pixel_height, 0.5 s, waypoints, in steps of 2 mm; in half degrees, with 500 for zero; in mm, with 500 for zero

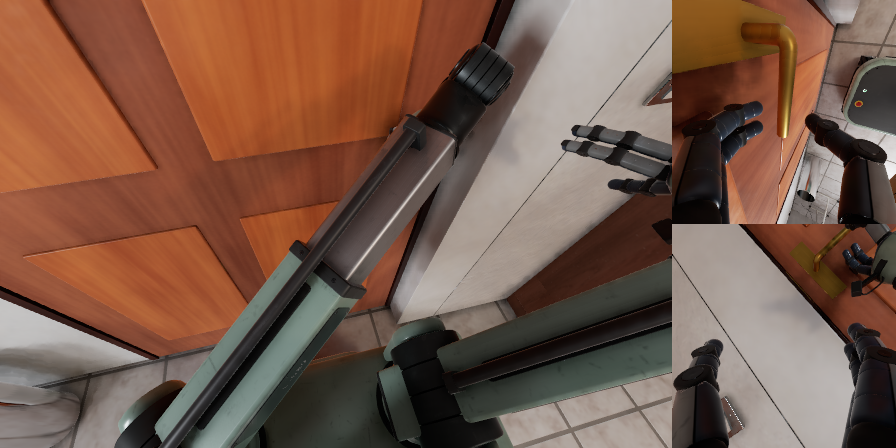R 401 292 331, -30 49 82, -82 -58 4, 126, tips 0 -75 146, 12 74 147, -12 74 147. L 130 403 454, -22 91 35, 21 40 -89, 44, tips 0 31 145, 12 -30 147, -12 -30 147. Camera 1455, 0 80 60, 100 0 0

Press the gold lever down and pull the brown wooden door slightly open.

R599163581t500500500i500500500m500500500 L395167520500500500490t500495500i500505500m500505500
